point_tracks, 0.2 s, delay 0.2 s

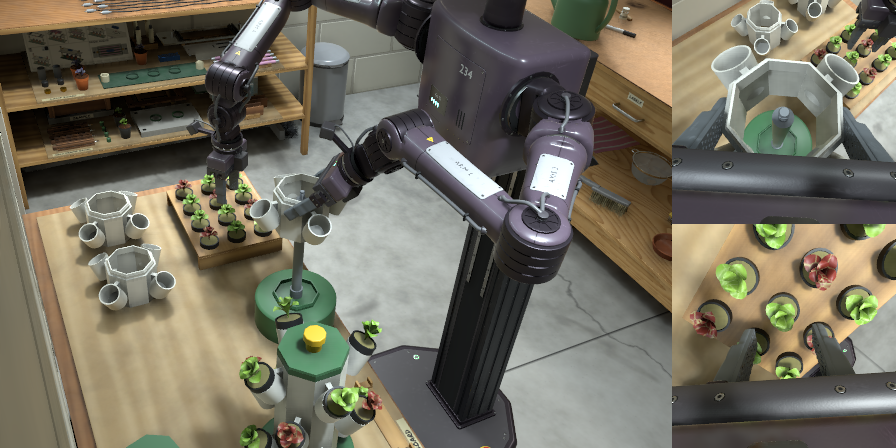R -253 -76 1682, -8 78 62, 34 -56 76, 53. L -63 -50 1359, -72 37 59, 33 -57 76, 100. Base. Camera 1138, 8 -78 -62
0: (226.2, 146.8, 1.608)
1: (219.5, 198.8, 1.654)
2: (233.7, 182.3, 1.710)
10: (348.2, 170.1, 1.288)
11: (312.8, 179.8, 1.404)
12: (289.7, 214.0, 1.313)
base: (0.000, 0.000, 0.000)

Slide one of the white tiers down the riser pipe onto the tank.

0: (226.6, 146.6, 1.608)
1: (219.8, 198.6, 1.654)
2: (234.0, 182.1, 1.710)
10: (343.8, 214.8, 1.350)
11: (309.2, 221.8, 1.462)
12: (288.9, 254.2, 1.379)
